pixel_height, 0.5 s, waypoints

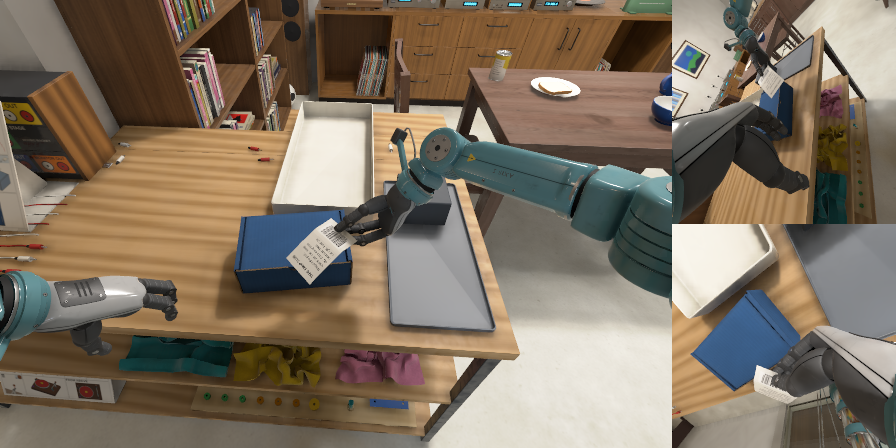R 13 443 415, -95 26 -20, 25 97 6, 0, tips 15 40 124, 20 50 125, 5 51 125. L -272 425 214, -11 99 13, -77 0 -64, 70, tips 15 -4 125, 21 -89 125, 4 -89 126. Base. Head 0 46. Camera 597, 0 72 70, 100 0 0

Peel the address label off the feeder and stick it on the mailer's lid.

R342229154t502513495i500491496m500495497 L137327172500500500501t500499500i500500500m500500500 B491601465 E500500
